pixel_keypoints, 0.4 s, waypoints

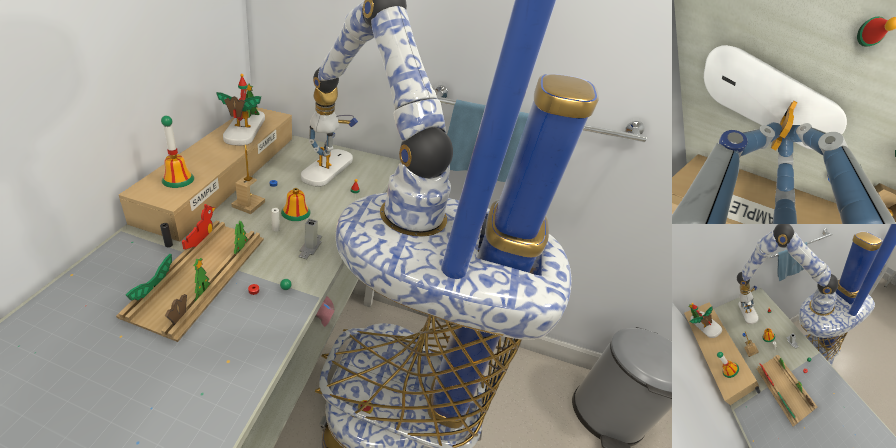R -40 -242 1433, -5 70 71, -55 58 -61, 2, tips 0 -11 147, 6 5 145, -6 6 147. Base. Camera 766, 6 -79 -61

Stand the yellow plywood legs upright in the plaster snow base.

R488346504488392502486395506t499510495i492494494m508494495 B500500500
